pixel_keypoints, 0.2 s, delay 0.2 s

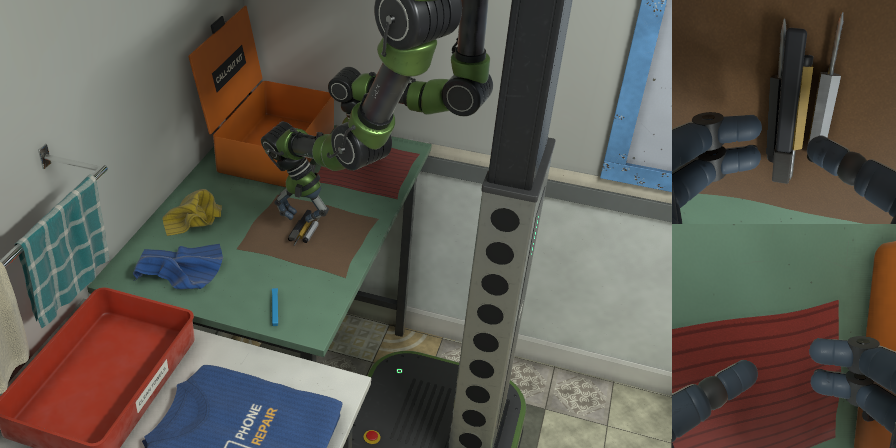R 30 -179 2409, -27 71 65, -90 -42 9, 33, tips 0 -26 129, 12 25 131, -12 25 130. L -95 -13 2260, -11 77 63, 94 29 -20, 29, tips 0 24 129, 12 -23 130, -12 -22 131. Base. Camera 1401, 1 -80 -60

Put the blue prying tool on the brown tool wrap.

R522353500519410500500396500t500500500i500500500m500500500 L464453475470512476449503475t500500500i500500500m500500500 B500500500
